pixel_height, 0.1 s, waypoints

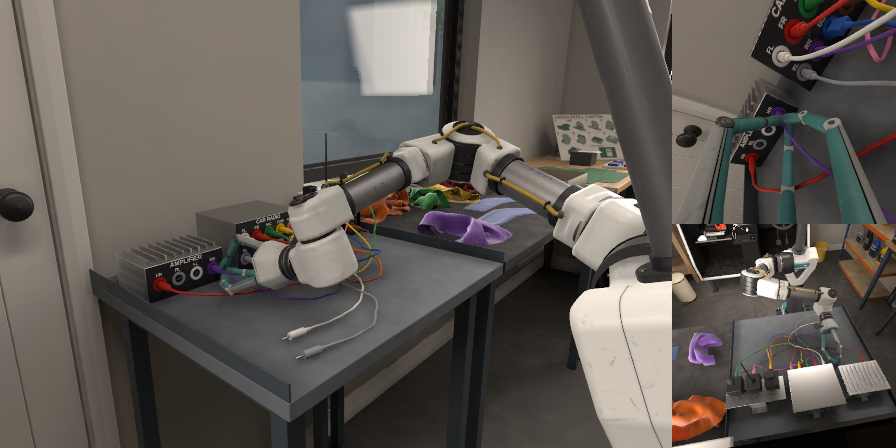R -222 325 849, -72 31 62, 23 95 -20, 1, tips 0 -7 196, 5 -1 198, 2 8 198. Base. Camera 357, 0 26 97, 100 0 0

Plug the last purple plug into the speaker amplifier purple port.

R224271031500500500509t500492503i506507500m487501501 B500500500
